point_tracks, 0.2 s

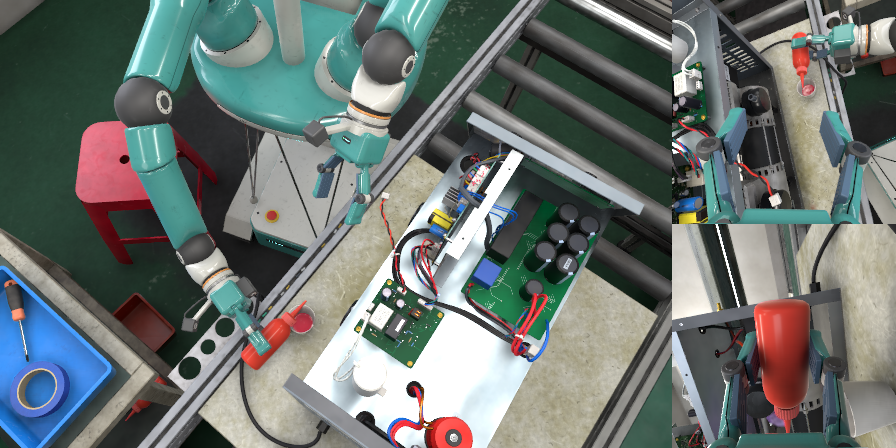R -132 225 1006, 61 76 -23, 7 24 97, 42. L 2 -30 845, -30 85 44, -60 -53 60, 70. Camera 1876, -1 -37 -93
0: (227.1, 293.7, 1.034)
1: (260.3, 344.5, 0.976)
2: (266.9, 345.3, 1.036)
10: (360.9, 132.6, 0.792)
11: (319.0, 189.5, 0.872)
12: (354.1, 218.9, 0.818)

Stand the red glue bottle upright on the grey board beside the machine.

0: (235.9, 283.7, 1.038)
1: (269.4, 335.0, 0.985)
2: (278.1, 332.6, 1.043)
10: (360.9, 132.5, 0.792)
11: (319.0, 189.4, 0.872)
12: (354.2, 218.8, 0.818)
